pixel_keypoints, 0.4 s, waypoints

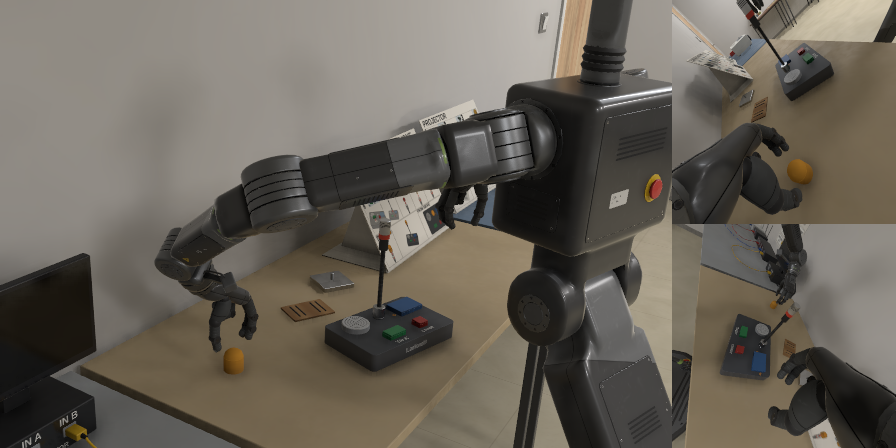R 270 -7 1685, -5 93 36, -96 6 -29, 40, tips 15 19 124, 24 74 125, 6 74 126, -10 40 66, -21 39 59. L -195 214 1477, -4 94 34, -64 24 -73, 56, tips 15 -11 124, 23 -82 125, 7 -82 125, -10 -41 66, -21 -39 60. Base. Camera 799, 5 -93 -35

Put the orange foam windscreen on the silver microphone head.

R630414500638492501611495499t500499500i500500500m500500500r500500499l501500499 L397589504383685506410666503t500495500i500502500m500502500r500500500l500500500 B500500500
